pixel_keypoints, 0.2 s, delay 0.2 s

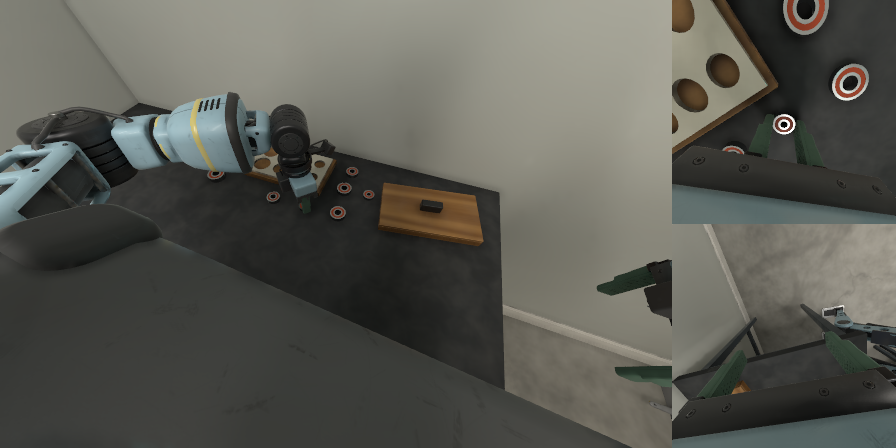R 407 147 320, 0 55 83, -39 77 -51, 110. L -84 -54 581, 0 55 84, 42 76 -50, 29. Base. Head 23 57. Camera 1257, 0 -54 -84

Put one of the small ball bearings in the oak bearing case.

L459400462469465471464448466 B500500500
